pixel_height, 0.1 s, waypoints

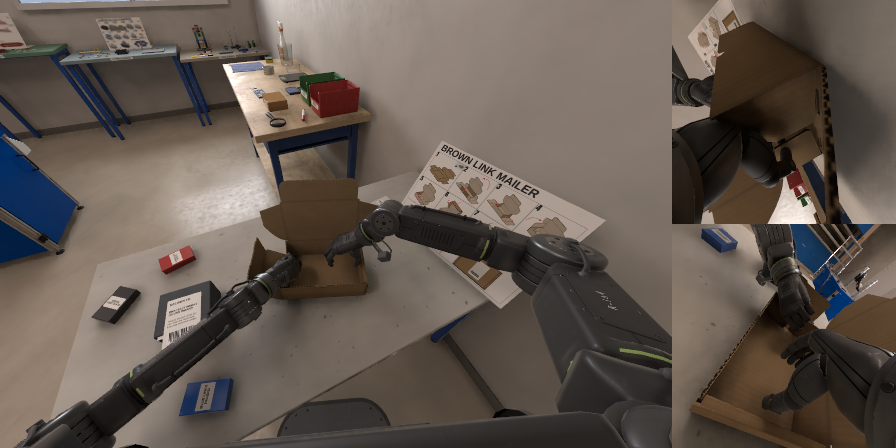R 21 540 345, 0 100 -2, -100 0 7, 55, tips 12 5 105, 17 73 105, 3 73 105, -11 74 102, -23 75 92. L -141 561 373, -16 35 92, -99 -1 -17, 0, tips 15 -32 90, 16 -44 90, 6 -38 53, -9 -36 47, -18 -35 43. Base. Camera 610, 0 74 68, 100 0 0

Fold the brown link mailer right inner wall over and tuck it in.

R340268037501502499507t500496500i500504500m500504500r500504500l500505498 L287258048501501499500t499496498i501503497m500500500r500500500l500500500 B500500500
